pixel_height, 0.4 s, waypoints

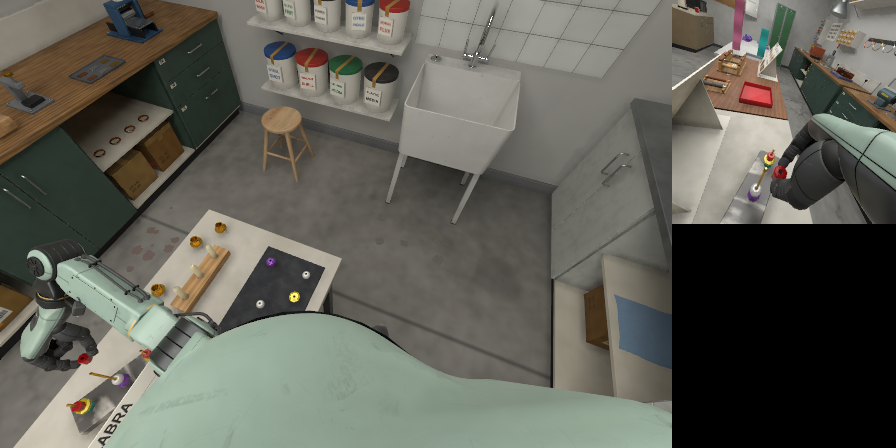R -592 746 134, 17 97 -20, -75 0 -67, 8, tips 20 36 148, 22 74 150, 8 53 80, -13 50 72. Base. Camera 953, 0 83 56, 100 0 0

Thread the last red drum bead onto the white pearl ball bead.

R079364202500500500492t501504499i500496499m500500500r500499501 B500500500
